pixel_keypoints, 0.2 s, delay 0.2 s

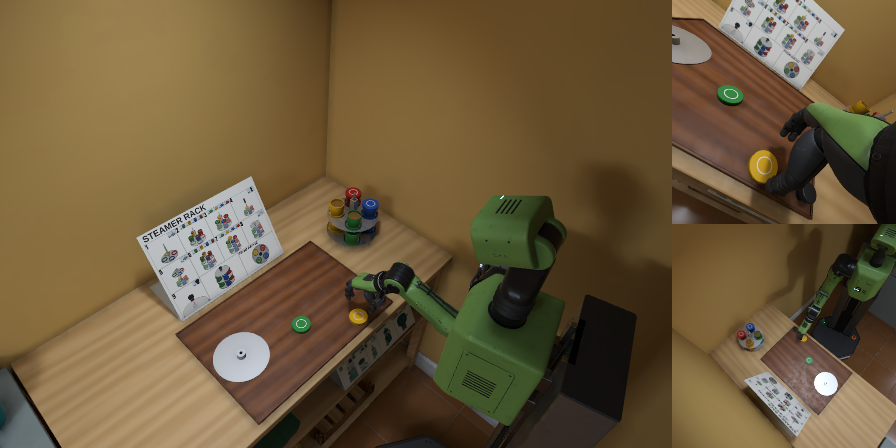R 76 241 1458, -4 72 69, -72 -50 48, 69, tips 15 5 124, 24 88 126, 6 89 125, -10 40 66. Base. Camera 1259, 4 -73 -69

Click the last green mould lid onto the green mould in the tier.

R527581505535632503512606506t500500500i500500500r500500500
